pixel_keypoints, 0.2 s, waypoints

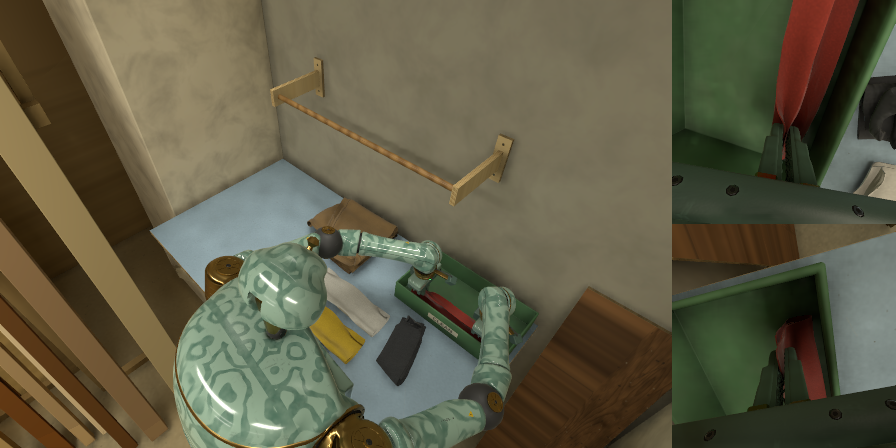R 449 331 1202, 15 62 77, -70 62 -35, 4. L 289 217 1321, 14 60 78, -70 62 -36, 6. Base. Camera 1158, -2 -71 -70

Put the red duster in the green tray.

R654637517652656518646668516 L589571516585603515591592517 B500500500
